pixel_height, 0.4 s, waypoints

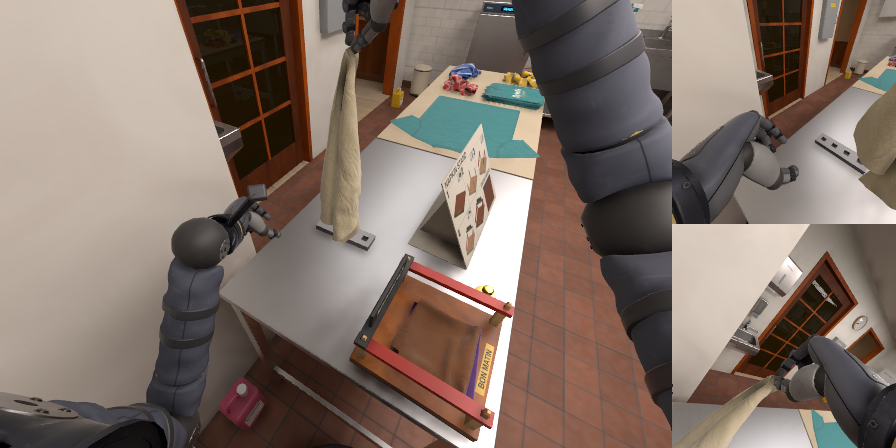R 28 90 470, -30 87 39, -53 -49 69, 0, tips 16 40 124, 17 55 125, 7 45 63, -10 43 56, -22 41 51. L -144 424 423, 46 80 40, 52 12 -85, 24, tips 15 -20 125, 15 -73 126, 7 -43 74, -10 -40 66, -21 -39 60. Base. Head 14 45. Camera 689, 0 71 71, 100 0 0

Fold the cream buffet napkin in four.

R350035604500501500500t501513495i501487495m500500500r500500500l501500501 L267230249497484480500t500500500i500501500r500499500l500500500 B500500500
